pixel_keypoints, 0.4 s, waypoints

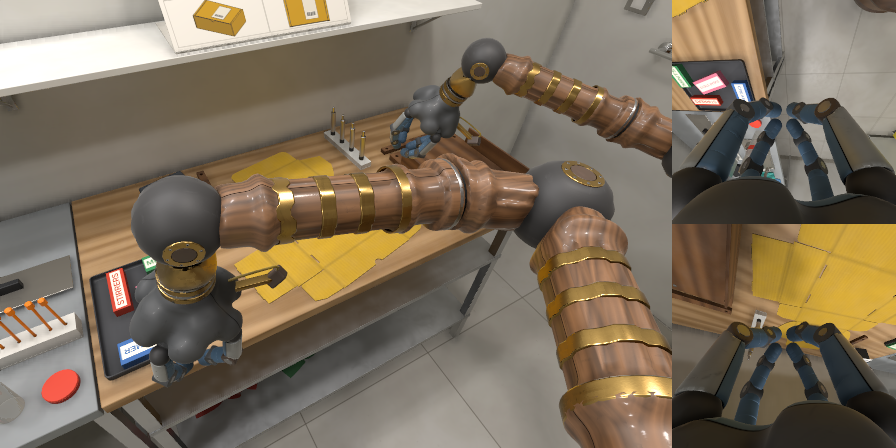R 175 -203 985, -39 40 83, -91 -6 -40, 17, tips 0 -18 178, 18 0 179, 0 18 178, -18 0 179. L -204 181 555, -23 65 72, 92 39 -6, 17, tips 0 19 179, 18 0 178, 0 -18 178, -19 0 179. Base. Camera 1607, 3 -70 -72

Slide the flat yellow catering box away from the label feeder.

R576382591558414586544407587t500500500i501500500m500501500r499500500 L354625500t500500500i500500500m500500500r500500500 B500500500
